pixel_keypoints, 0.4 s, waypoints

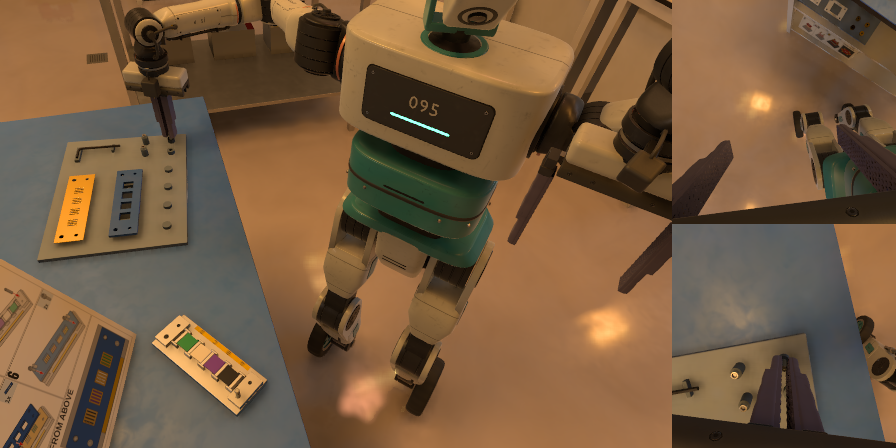R -411 -229 1119, -7 67 74, 99 13 -2, 7. L 297 40 575, -7 67 74, -86 -42 29, 128. Base. Camera 745, 7 -67 -74

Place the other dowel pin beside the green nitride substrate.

R318288439325356444334357444 L782443500 B500500500
